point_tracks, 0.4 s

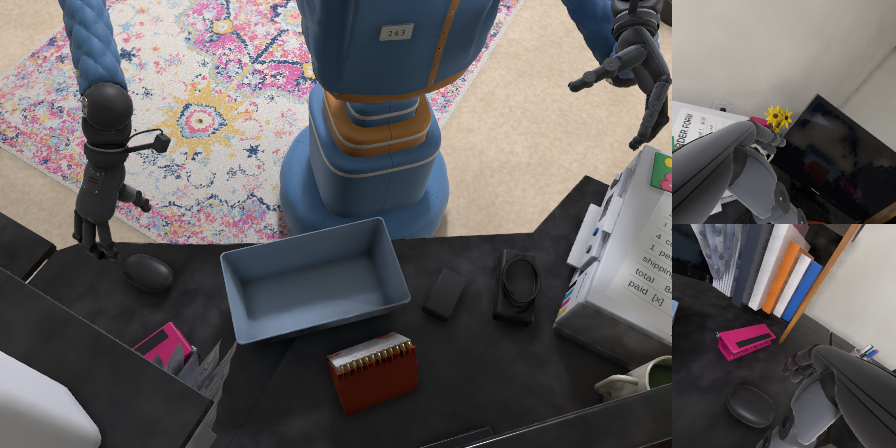R -359 10 976, 10 52 85, -45 79 -43, 88, tips 17 -6 123, 28 98 125, 6 99 125, -17 99 121. L 404 -170 839, -71 71 -4, -69 -67 27, 96, tips 17 13 122, 29 -106 124, 6 -107 125, -18 -107 121. Camera 1009, 3 -47 -88
0: (93.8, 189.2, 0.874)
1: (144.2, 204.6, 0.999)
2: (106.2, 254.2, 0.953)
3: (0.017, -0.006, 0.123)
4: (0.028, 0.098, 0.125)
5: (0.006, 0.099, 0.125)
6: (-0.017, 0.099, 0.121)
10: (664.9, 51.6, 0.843)
11: (577.5, 84.3, 0.855)
12: (641.9, 132.9, 0.823)
13: (0.017, 0.013, 0.122)
14: (0.029, -0.106, 0.124)
15: (0.006, -0.107, 0.125)
16: (-0.018, -0.107, 0.121)

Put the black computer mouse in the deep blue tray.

0: (110.1, 226.0, 0.918)
1: (154.3, 239.5, 1.040)
2: (123.9, 282.5, 0.999)
3: (0.017, 0.004, 0.124)
4: (0.028, 0.091, 0.125)
5: (0.006, 0.092, 0.125)
6: (-0.017, 0.093, 0.121)
10: (664.8, 51.7, 0.843)
11: (577.3, 84.5, 0.855)
12: (641.7, 133.1, 0.823)
